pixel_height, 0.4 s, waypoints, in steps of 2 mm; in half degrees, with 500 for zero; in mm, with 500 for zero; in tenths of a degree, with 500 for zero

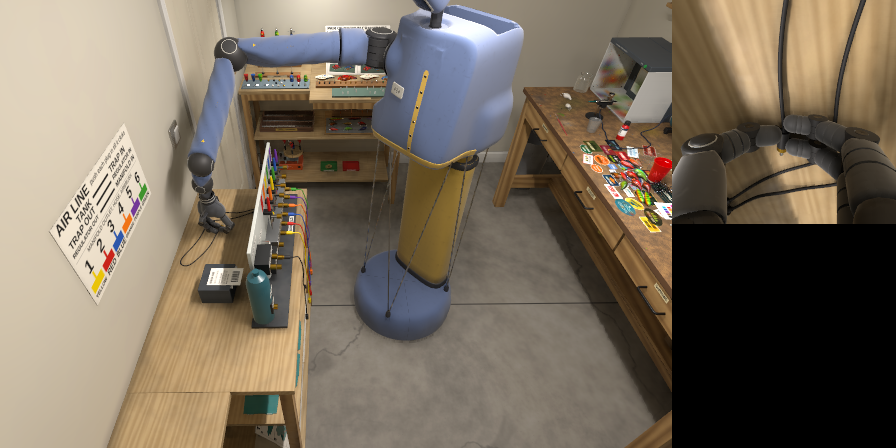R -482 1223 1257, 3 100 8, -95 0 31, 3, tips 0 -14 158, 15 9 159, -15 13 159. Base. Camera 2076, 0 69 73, 100 0 0

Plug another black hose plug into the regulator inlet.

R217226436500500500497t500513493i500488495m500489495 B500500500
